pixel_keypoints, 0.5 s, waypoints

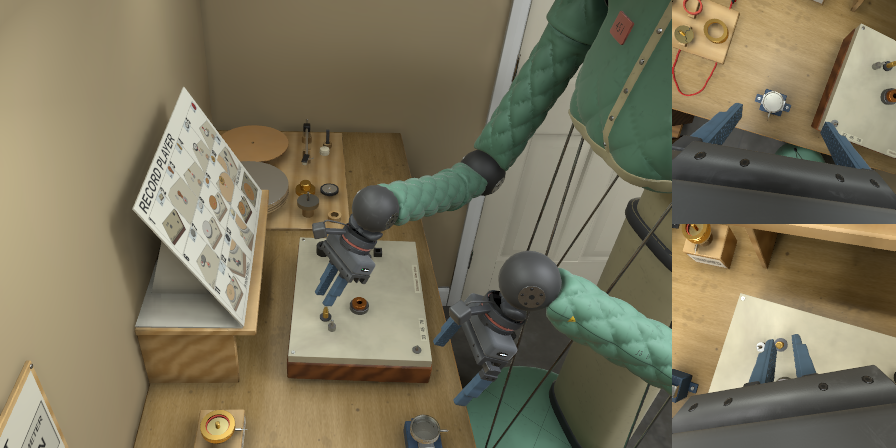R -21 141 1180, -45 82 36, -48 -56 68, 23. L 191 237 975, -45 74 51, -14 -62 77, 110. Base. Camera 1790, 4 -78 -62

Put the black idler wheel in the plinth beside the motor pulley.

R518469586496545584487522592 L656641500603666500626761500 B500500500
